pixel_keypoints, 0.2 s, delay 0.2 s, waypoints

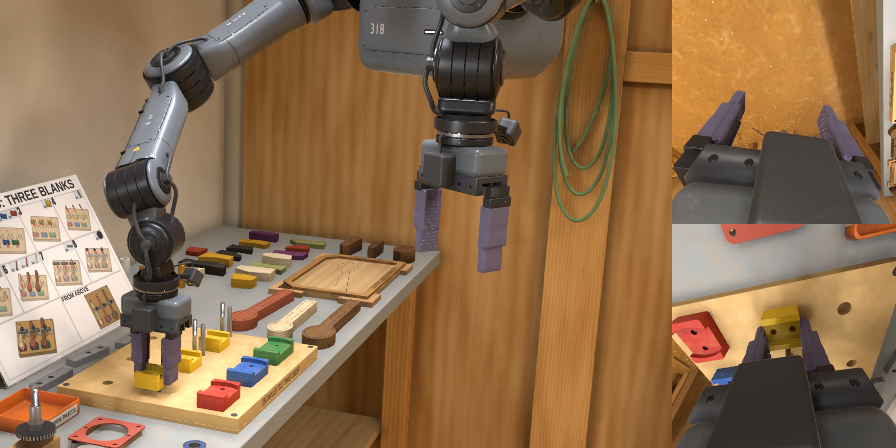R -273 225 1467, -4 98 22, -94 -11 31, 40. L 138 30 1106, -4 98 21, -59 -20 78, 94. Base. Camera 1456, 4 -98 -22

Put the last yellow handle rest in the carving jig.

R321617502335733503306726501 L626383500 B500500500
